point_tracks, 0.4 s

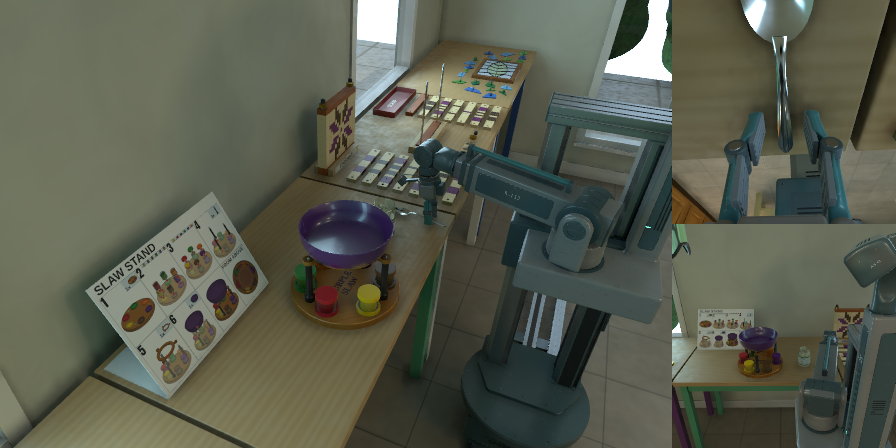R 310 -24 1686, 13 85 51, 46 -51 73, 38. Base. Camera 971, 0 -82 -58
0: (428.6, 183.2, 1.624)
1: (426.9, 220.2, 1.665)
2: (432.6, 211.4, 1.707)
base: (0.000, 0.000, 0.000)

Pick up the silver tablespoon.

0: (429.0, 184.2, 1.626)
1: (428.8, 218.2, 1.680)
2: (430.8, 215.1, 1.695)
